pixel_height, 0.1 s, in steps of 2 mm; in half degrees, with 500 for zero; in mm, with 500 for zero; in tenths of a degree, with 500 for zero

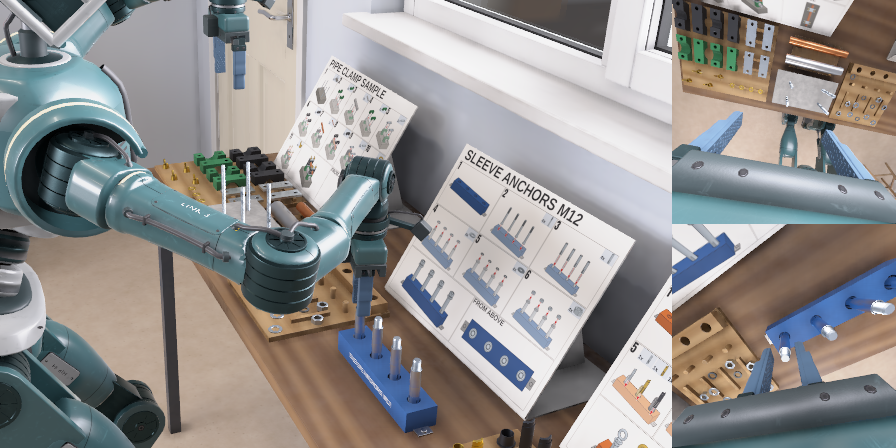R 64 691 1196, -1 100 0, 14 0 -99, 30. L -188 459 1645, 0 100 0, 40 0 -92, 110. Base. Camera 1547, 1 42 91, 100 -4 0

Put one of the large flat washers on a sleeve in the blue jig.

R358281445 L228073544 B500500500
